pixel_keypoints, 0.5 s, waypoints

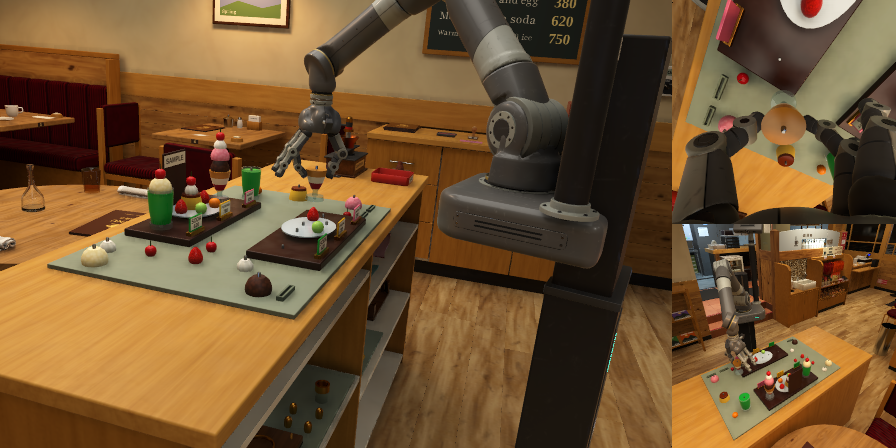R -53 -145 1536, -8 95 29, -97 -1 -23, 47, tips 0 -37 176, 30 104 172, 0 33 178, -30 106 171. Base. Camera 444, 7 -96 -29

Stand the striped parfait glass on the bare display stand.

R490356472497424471477424474t500512497i500491504m500483495r500499500 B500500500
